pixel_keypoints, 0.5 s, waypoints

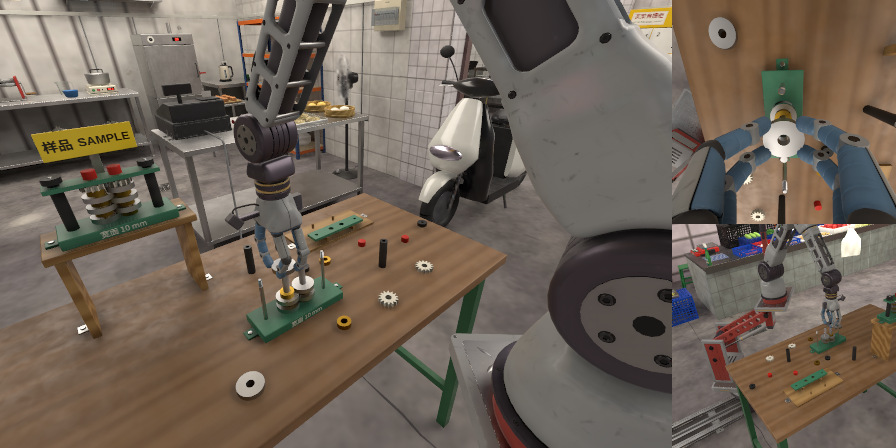R -104 77 650, 3 87 49, -64 -36 68, 26, tips 19 -21 146, 18 21 146, -18 22 146, -18 -23 146. Base. Camera 516, -2 -87 -49

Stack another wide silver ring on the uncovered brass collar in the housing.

R441497524452580530443569514t499516494i500478492m500476491r500524491 B500500500
